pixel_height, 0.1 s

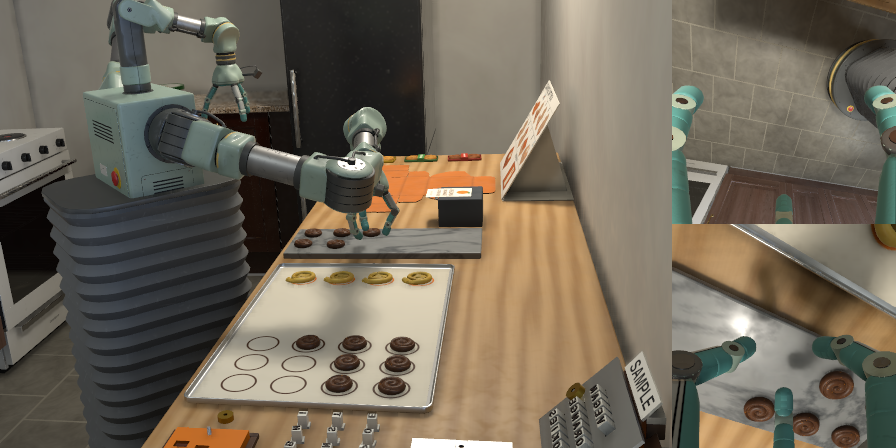R 38 586 1767, -1 100 -1, -97 -1 25, 56, tips 0 -36 147, 31 18 147, -31 18 147. L -342 404 2405, 0 100 0, 53 0 -85, 142, tips 0 82 147, 71 -41 147, -71 -41 147. Base. Camera 651, -2 31 95, 100 7 0

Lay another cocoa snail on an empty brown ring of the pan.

R370219063500502499499t500500500i500500500m500500500 L231113246500500500500 B500500500
